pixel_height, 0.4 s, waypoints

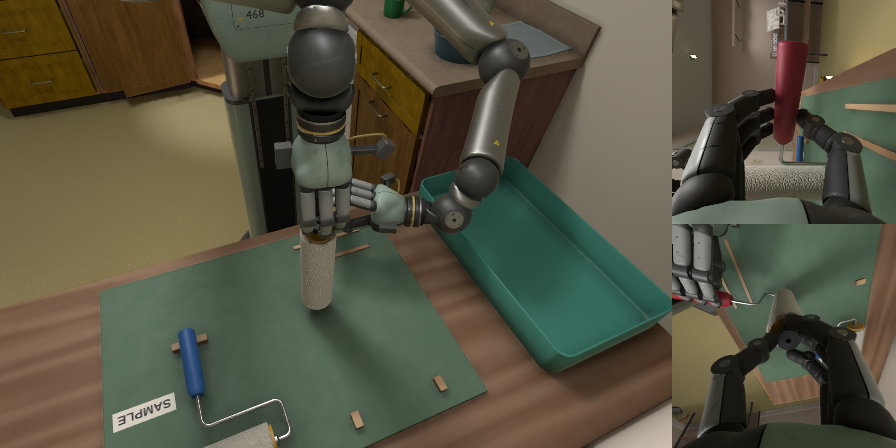R -10 435 409, -1 100 -5, 22 -4 -97, 21, tips 0 -16 144, 23 10 144, 0 23 148, -23 9 144. L 2 551 545, -99 5 9, 4 100 -1, 21, tips 0 22 144, 23 -17 146, 0 -17 146, -23 -17 146. Base. Camera 677, 2 74 67, 100 -3 0

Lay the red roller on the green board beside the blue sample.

R318216242500497500501t500499500i500501500m500501500r500501500 L326206126500500500485t500469485i500516494m500518493r500518493 B500500500
